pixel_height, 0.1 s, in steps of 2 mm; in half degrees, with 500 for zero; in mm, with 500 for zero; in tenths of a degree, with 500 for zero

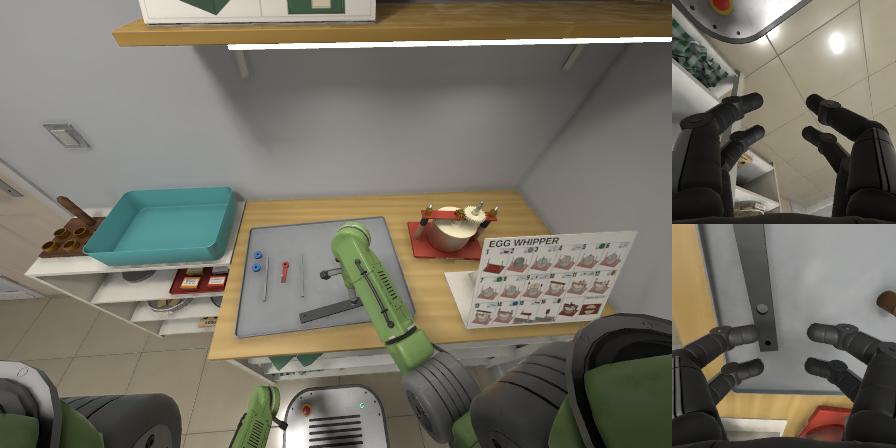R 59 679 316, 10 99 6, -24 -3 97, 39, tips 18 -27 131, 18 28 131, -18 27 131, -18 -28 131. L -261 1073 5, -23 97 -11, -45 -21 -87, 40, tips 18 28 147, 18 -28 147, -18 -28 147, -18 28 147. Base. Camera 1619, 0 77 64, 100 0 0

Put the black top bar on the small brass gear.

R353289467495496508487t500502501i500491497m500492497r500509497 L261415273500500500499i500500500m500500500r500501500 B500500500
